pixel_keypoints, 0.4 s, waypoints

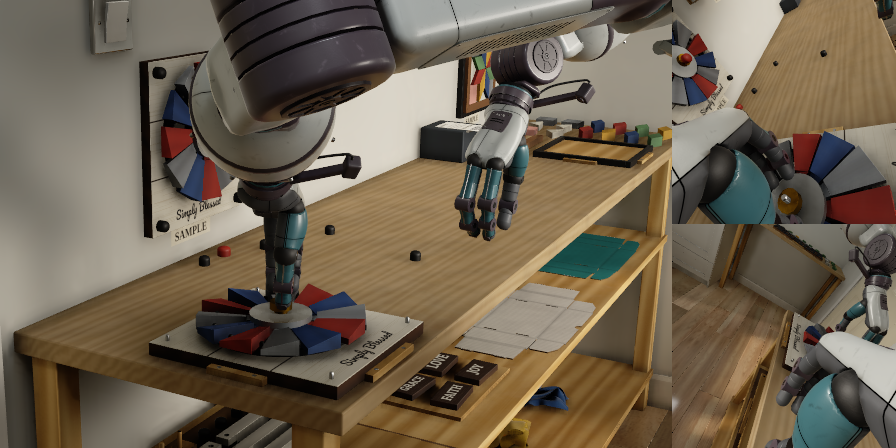R 230 -3 1585, -2 96 26, -58 20 -79, 40, tips 22 27 153, 29 88 155, 6 89 155. L -69 81 1409, -2 96 26, 5 26 -96, 40, tips 21 -28 153, 34 -88 154, 9 -89 155. Base. Camera 531, 2 -96 -27

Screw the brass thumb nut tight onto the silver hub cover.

R661374500664489499647501501t500500500m500500500 L447475503447622501446597504t500500500i500500500m500500500 B500500500
